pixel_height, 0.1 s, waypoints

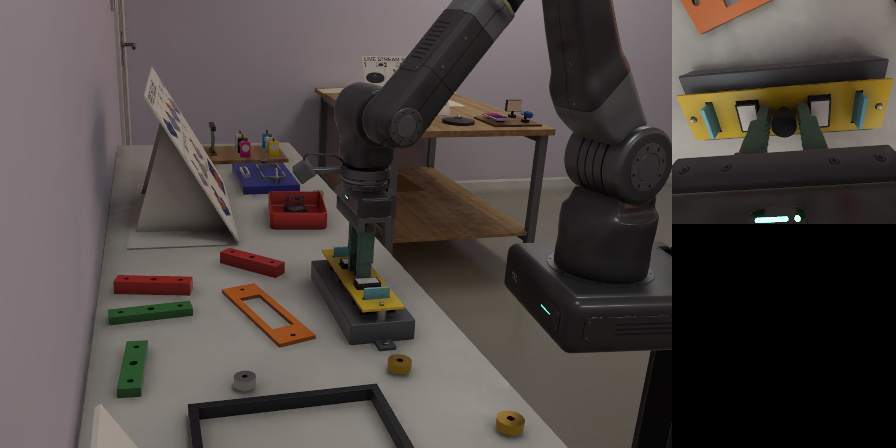R 48 382 943, -1 100 0, -26 0 97, 29. Base. Camera 443, 1 32 95, 100 -4 0

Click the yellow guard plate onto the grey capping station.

R359266061500501500498 B500500500
